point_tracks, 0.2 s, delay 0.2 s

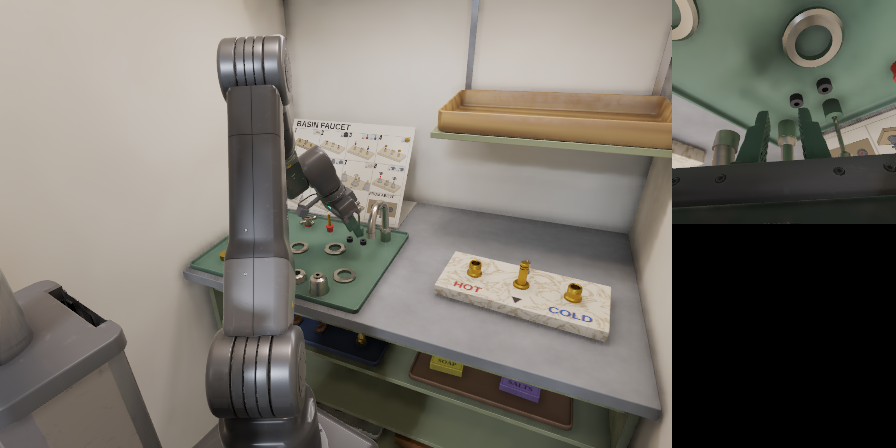R 49 14 1114, 44 67 60, -49 -38 78, 28. Camera 609, -6 -88 -47
0: (333.5, 196.1, 1.042)
1: (358.2, 231.9, 1.095)
2: (348.7, 224.8, 1.133)

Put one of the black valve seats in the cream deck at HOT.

0: (330.5, 192.0, 1.070)
1: (354.7, 227.1, 1.123)
2: (345.5, 220.3, 1.160)
